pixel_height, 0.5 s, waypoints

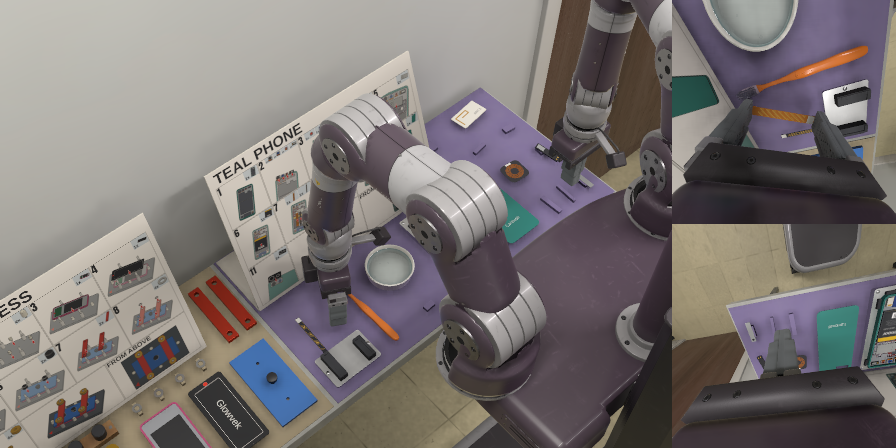R 366 1310 1047, 0 100 0, -78 -1 -63, 0. L -61 1358 836, -1 100 1, 19 1 -98, 84. Base. Camera 1401, -3 81 59, 100 4 0

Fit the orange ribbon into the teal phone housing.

R570174090500500500501 L372274052499592500496 B500500500
